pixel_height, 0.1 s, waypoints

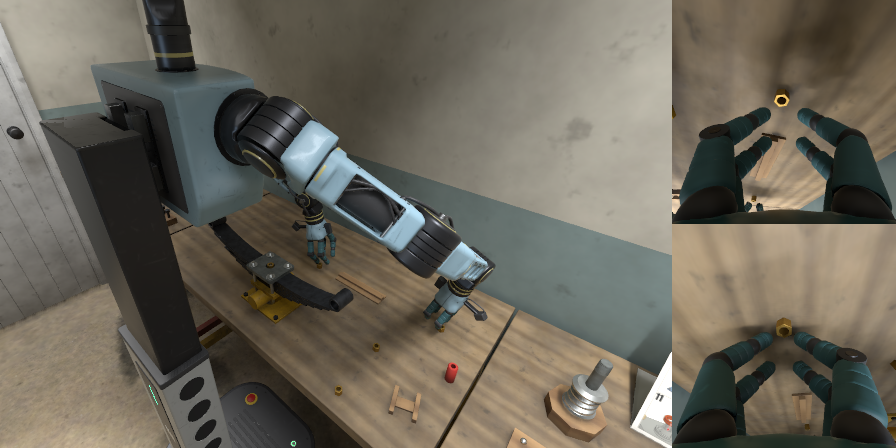R 291 703 664, -17 97 19, -74 0 -67, 21, tips 18 -19 131, 19 18 130, -19 18 130, -19 -18 130. L -24 690 912, 23 97 -10, 41 0 91, 27, tips 18 22 131, 19 -22 131, -19 -22 131, -19 22 131. Base. Camera 740, 1 52 85, 100 -2 0

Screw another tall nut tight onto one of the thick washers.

R436320022500495499503t500501501i500499501m500500501r500500501 L324256050500500501501t501500500i500500500m500500500r500500500 B500500500
